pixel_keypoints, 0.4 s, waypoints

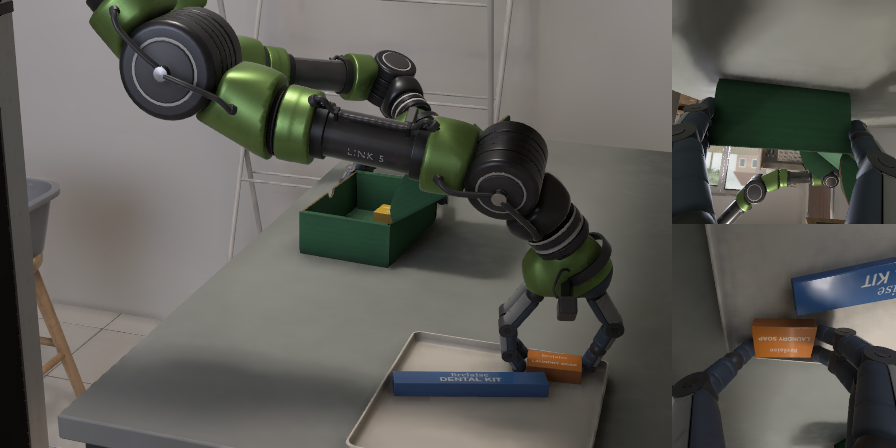R 236 142 1170, -1 85 52, -100 -5 7, 57, tips 0 -38 146, 12 38 146, -12 34 147. L 89 -51 1638, -29 79 -54, 94 13 -31, 126, tips 0 74 145, 12 -71 147, -12 -76 145. Base. Camera 558, 2 -94 -35

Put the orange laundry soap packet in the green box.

R730541496745684497689678496t500516497i500488499m500488498 L577360500601457501515440499t500488503i500512503m500505502 B500500500
